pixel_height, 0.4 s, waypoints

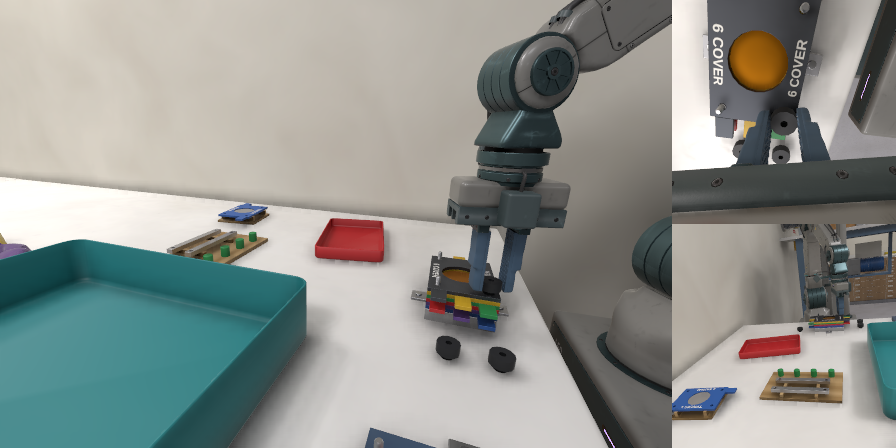R 191 167 353, 1 100 0, 100 -1 -8, 24. Base. Camera 231, 1 28 96, 100 -2 0

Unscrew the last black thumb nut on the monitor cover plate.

R490278065499396499494 B500500500
